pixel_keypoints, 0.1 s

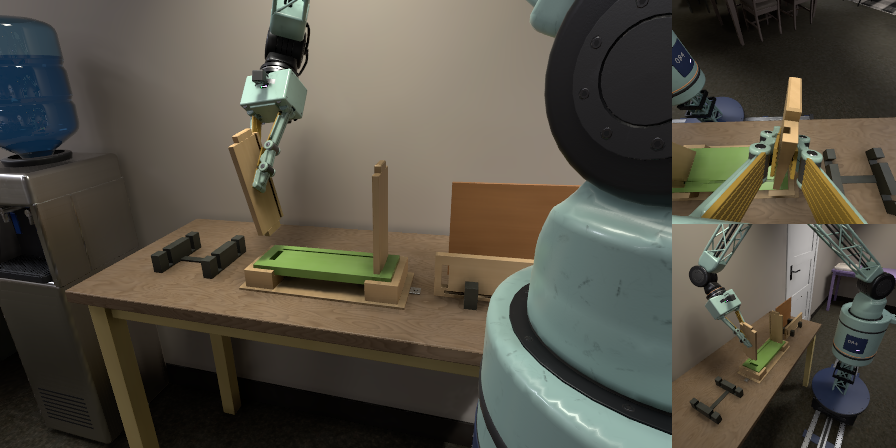R -169 -92 854, -15 95 -28, -90 -1 44, 12. Camera 431, -5 -94 -34

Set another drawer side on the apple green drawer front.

R441364515431434506423434497
